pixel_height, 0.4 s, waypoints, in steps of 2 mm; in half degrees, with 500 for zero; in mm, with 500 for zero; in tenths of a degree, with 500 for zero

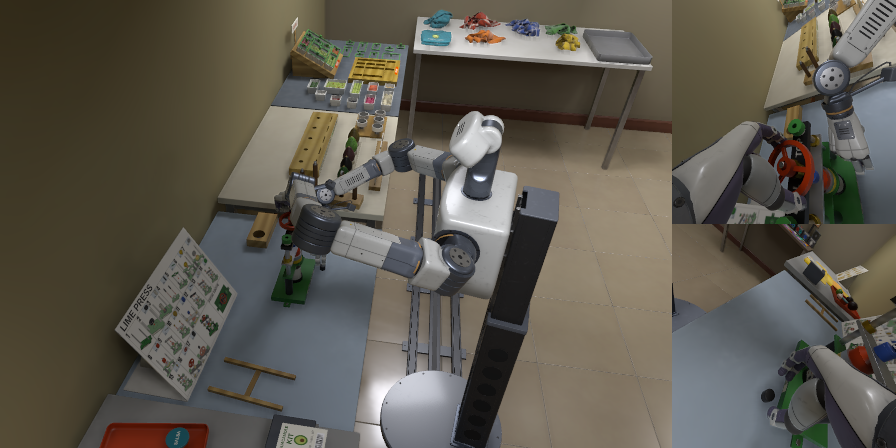R -24 1270 1434, 0 100 0, -15 0 -99, 46, tips 15 16 124, 24 78 125, 6 77 125, -10 40 66, -21 39 60. L -120 1051 1368, -4 100 -1, 38 1 -92, 78, tips 16 -1 125, 24 -94 126, 7 -94 125, -11 -43 55, -22 -42 51. Base. Camera 2088, 1 62 79, 100 -2 0

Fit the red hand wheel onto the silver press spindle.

R322256409500500500501t500500500m500500500r500500499l500500500 L291219516500500501502t500502500i500498500m500498500r500500500l500500500 B500500500
